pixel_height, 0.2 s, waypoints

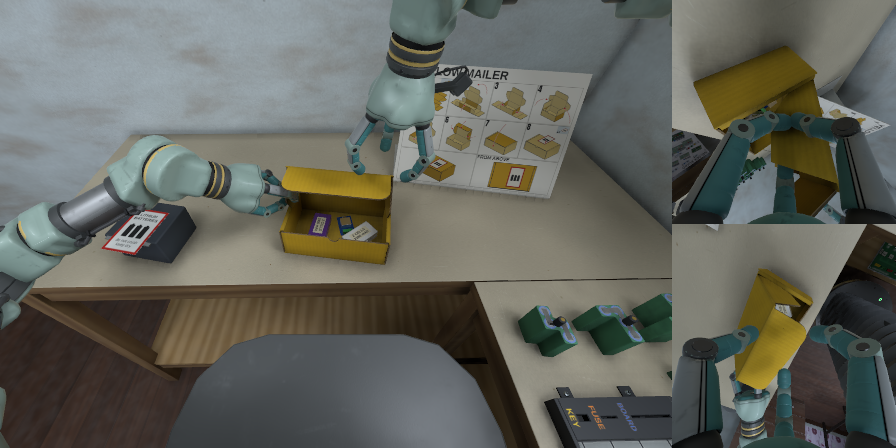R 78 266 374, -6 99 13, -16 12 -98, 66, tips 0 -41 147, 35 21 147, -36 21 147. L -100 403 430, 62 65 43, -33 -27 90, 7, tips 0 16 143, 5 4 142, -10 -4 147. Base. Head 0 48. Camera 516, 0 75 67, 100 0 0

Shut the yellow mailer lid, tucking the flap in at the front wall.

R345162234494497492501i500500500m500500500 L288198112500500500493t500504502i500492503m506501497 B500500500 E499500
